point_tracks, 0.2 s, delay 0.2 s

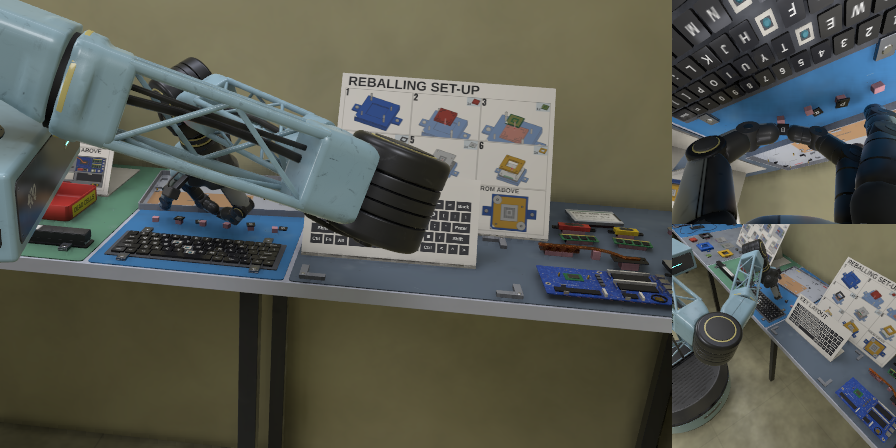R -211 -19 1342, 9 67 73, -84 -35 42, 9, tips 0 -18 158, 30 109 169, 0 14 160, -30 109 169. Camera 501, 6 -93 -35
0: (205.2, 164.5, 1.254)
1: (225.7, 215.3, 1.336)
2: (213.6, 209.9, 1.348)
3: (0.000, -0.018, 0.158)
4: (0.030, 0.109, 0.169)
5: (0.000, 0.014, 0.160)
6: (-0.030, 0.109, 0.169)

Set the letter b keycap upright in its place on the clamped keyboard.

0: (204.5, 162.4, 1.250)
1: (222.6, 214.5, 1.331)
2: (213.9, 211.1, 1.339)
3: (0.000, -0.015, 0.157)
4: (0.030, 0.121, 0.160)
5: (0.000, 0.010, 0.158)
6: (-0.030, 0.121, 0.160)
